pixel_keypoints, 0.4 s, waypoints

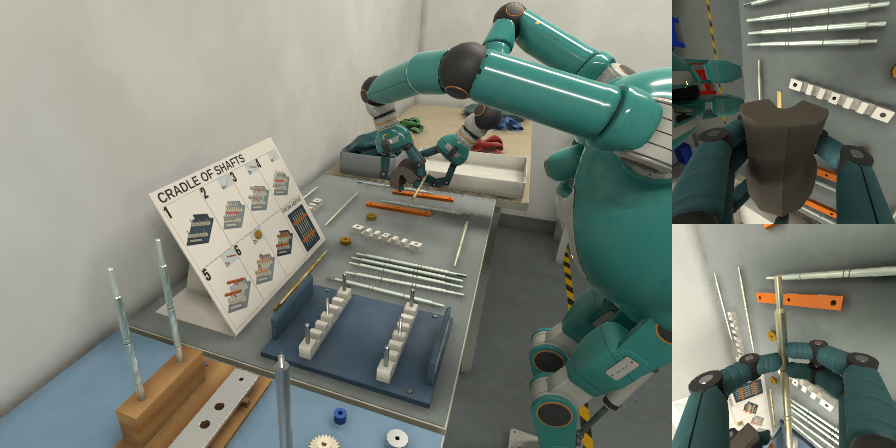R 247 -128 1249, -60 64 48, 73 68 1, 3, tips 0 -10 129, 12 9 130, -12 9 130. L 180 -102 1104, 36 89 26, -85 21 48, 26, tips 0 22 146, 12 -20 147, -12 -20 147. Base. Camera 554, 1 -90 -43

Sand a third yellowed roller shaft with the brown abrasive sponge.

R617385500584428500588433500t500517487i500485491m500486490 L559370536567438533581432537t500497499i500501500m500502500 B500500500
